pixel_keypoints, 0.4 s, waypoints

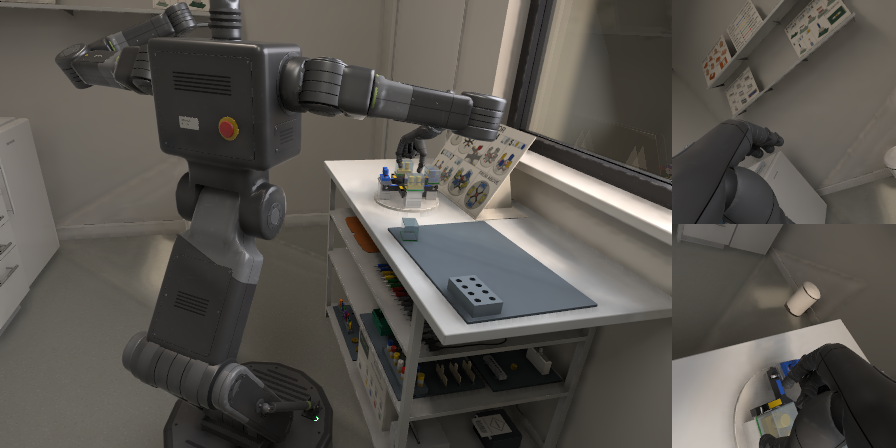R 228 -178 1347, -3 91 42, -73 -31 61, 35, tips 15 13 124, 15 81 125, 7 44 74, -10 40 66, -21 39 59. L -533 -566 1441, -33 54 78, 40 82 -40, 96, tips 15 12 123, 21 -106 124, 4 -106 125, -13 -107 122, -28 -104 102. Base. Camera 1367, 4 -91 -41

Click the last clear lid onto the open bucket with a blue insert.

R579382420582445431566442415t500501500i500500500m500500500r500500499l501500499 L340195500 B500500500
